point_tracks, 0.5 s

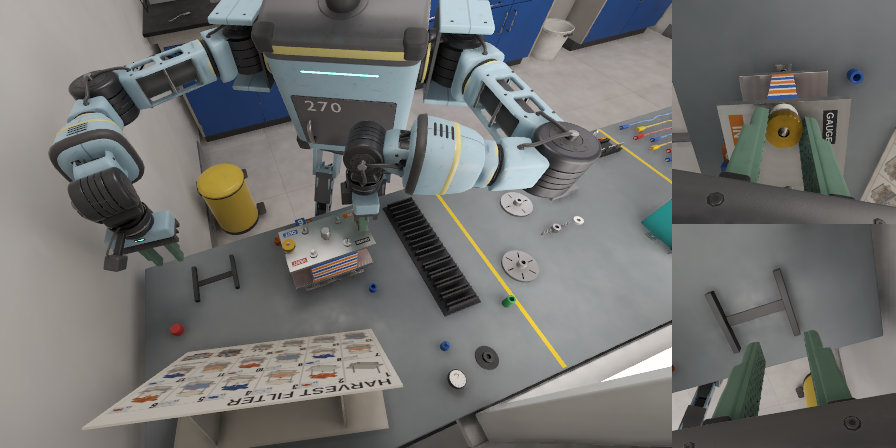R -361 72 659, 4 57 82, -96 23 -12, 33. L 59 -9 692, 4 57 82, 6 82 -57, 26. Base. Camera 726, -4 -57 -82
0: (135.9, 224.7, 0.560)
1: (180.2, 253.4, 0.662)
2: (154.9, 259.5, 0.655)
10: (362.8, 182.8, 0.594)
11: (362.0, 227.3, 0.679)
12: (359.8, 210.8, 0.705)
base: (0.000, 0.000, 0.000)

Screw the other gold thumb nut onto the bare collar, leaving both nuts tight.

0: (135.8, 224.8, 0.560)
1: (180.1, 253.5, 0.662)
2: (154.8, 259.6, 0.655)
10: (362.9, 183.1, 0.594)
11: (373.7, 223.2, 0.684)
12: (348.3, 215.0, 0.700)
